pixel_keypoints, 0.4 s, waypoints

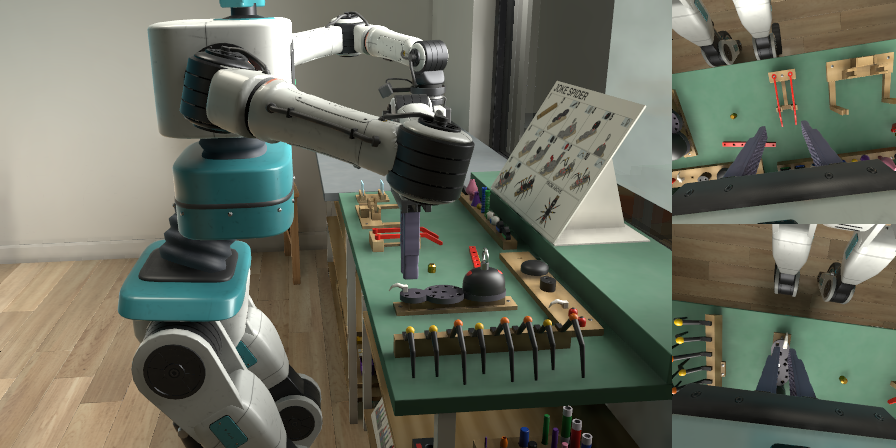R 123 75 1120, 3 95 31, -5 -31 95, 16. L 188 -83 1393, 2 95 31, -7 -31 95, 64. Base. Camera 497, -2 -95 -31

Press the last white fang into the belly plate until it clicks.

R619467460621581458614564467 L590354500585432500592447500 B500500500
